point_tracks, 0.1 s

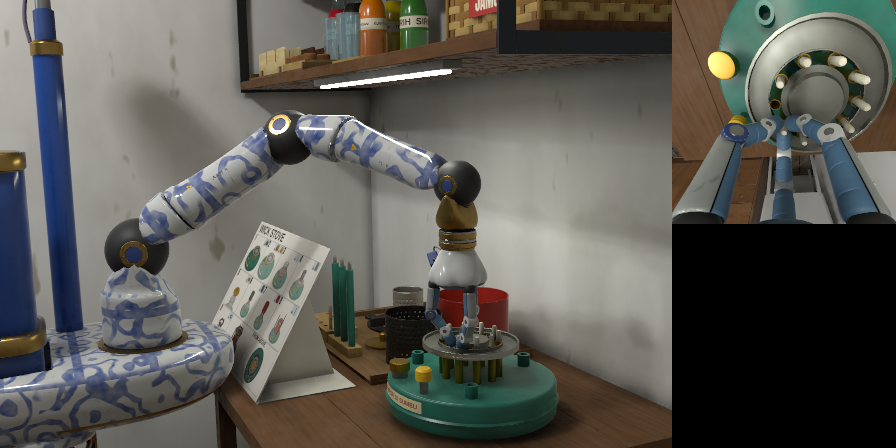R 198 185 1228, 3 99 14, 98 0 -21, 4, tips 0 -9 146, 9 5 146, -9 5 146. Base. Camera 500, -3 -99 -14
0: (456.8, 264.6, 1.211)
1: (450.0, 337.1, 1.231)
2: (465.0, 337.6, 1.226)
3: (0.000, -0.009, 0.146)
4: (0.009, 0.005, 0.146)
5: (-0.009, 0.005, 0.146)
base: (0.000, 0.000, 0.000)

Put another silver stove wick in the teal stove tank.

0: (456.8, 264.3, 1.211)
1: (449.3, 336.8, 1.231)
2: (465.6, 337.3, 1.225)
3: (0.000, -0.011, 0.146)
5: (-0.010, 0.006, 0.146)
